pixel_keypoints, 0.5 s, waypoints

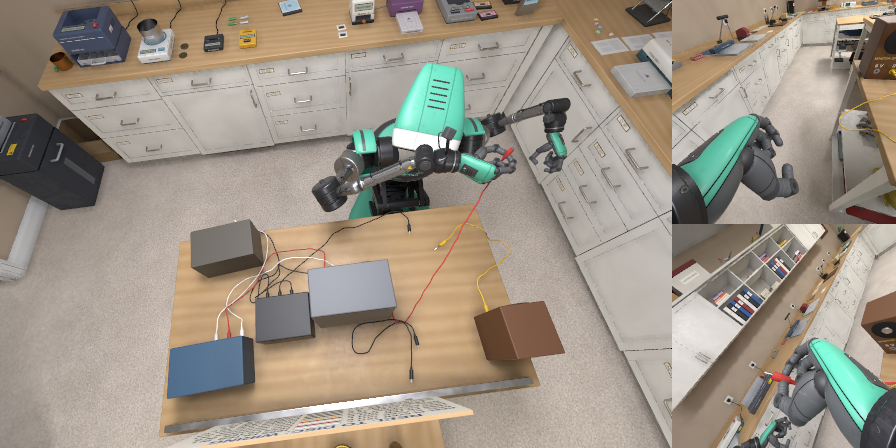R 461 -185 797, 88 -43 20, 47 79 -39, 1, tips 17 35 106, 19 57 107, 6 45 63, -10 43 56, -22 42 51. L 774 -212 1146, -32 67 67, -64 -68 36, 17, tips 17 -24 107, 17 -69 108, 6 -43 74, -10 -40 66, -22 -39 60. Base. Camera 1110, -5 -42 -90

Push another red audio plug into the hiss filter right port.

R632387515665356510668360514t501511494i502490494m500499500r500500500l501500500 L726376500697413498703419502t500500500i500500499m500500500r500500500l500500500 B500500500
